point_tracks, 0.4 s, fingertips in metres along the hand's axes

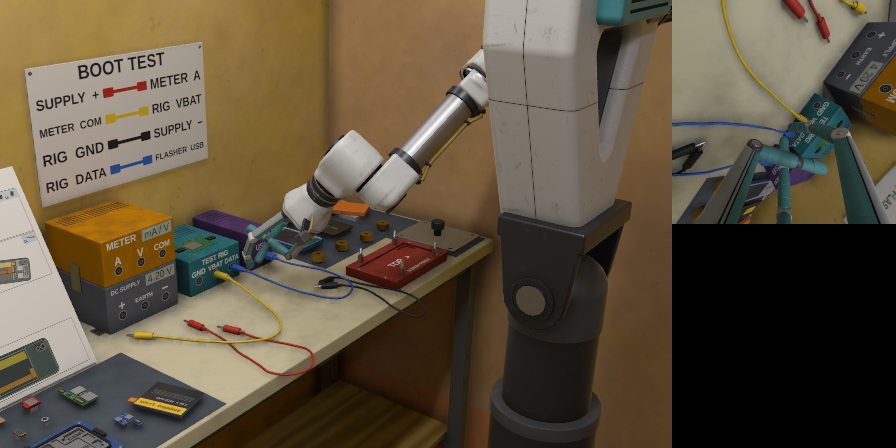R -139 71 1463, -56 59 58, -66 -74 12, 41, tips 0 53 154, 12 6 200, -11 7 200. Base. Camera 646, 1 -93 -36
0: (292.9, 223.0, 1.393)
1: (268.5, 275.2, 1.460)
2: (246.7, 249.8, 1.467)
3 thumb: (0.000, 0.053, 0.154)
4 index: (0.012, 0.006, 0.200)
5 middle: (-0.011, 0.007, 0.200)
base: (0.000, 0.000, 0.000)

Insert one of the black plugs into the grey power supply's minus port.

0: (341.7, 213.7, 1.422)
1: (313.8, 270.0, 1.474)
2: (288.0, 248.1, 1.470)
4 index: (0.012, 0.007, 0.200)
5 middle: (-0.012, 0.007, 0.200)
